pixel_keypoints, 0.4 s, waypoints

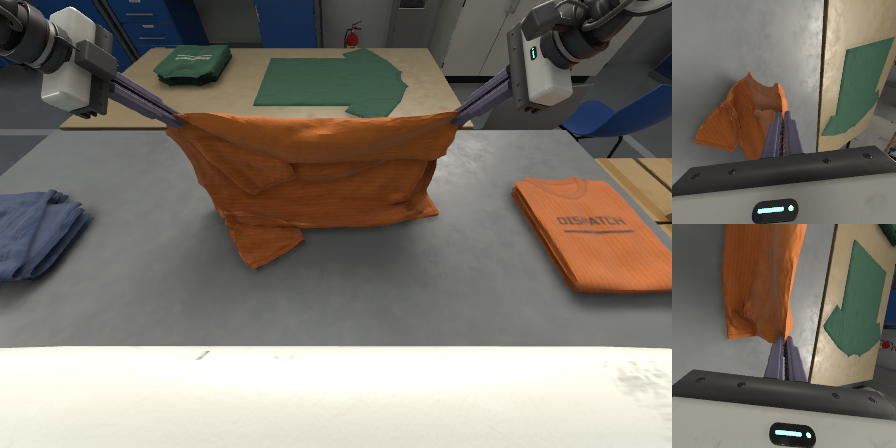R 258 -224 466, -28 10 96, -2 -99 10, 4. L -333 -216 459, 26 9 96, -2 -100 9, 4. Base. Head 0 56. Camera 519, 0 -56 -83

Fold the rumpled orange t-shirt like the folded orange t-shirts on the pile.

R691315477626373483625360480 L255320476335365480335377482 B500500500 E500500
